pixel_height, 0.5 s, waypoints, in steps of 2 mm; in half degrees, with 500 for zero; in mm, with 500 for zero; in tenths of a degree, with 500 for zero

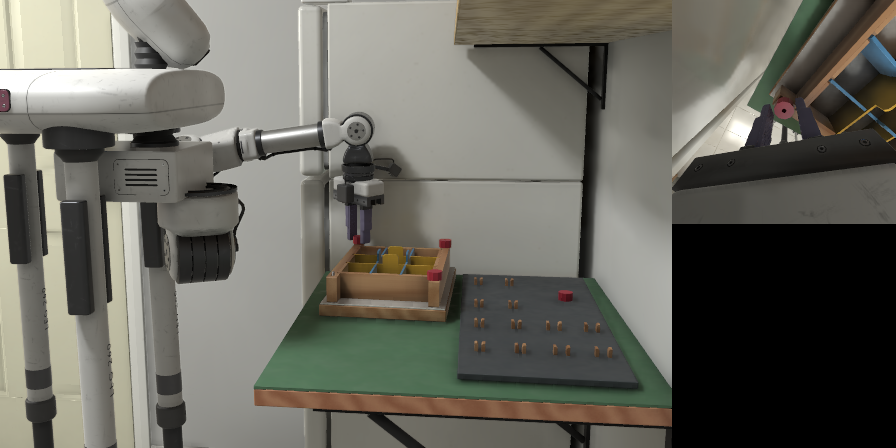R 45 333 1667, 1 100 5, 62 3 -79, 32. Base. Camera 1303, 0 18 98, 100 1 0

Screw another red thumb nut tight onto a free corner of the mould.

R358235485500477498486 B500500500
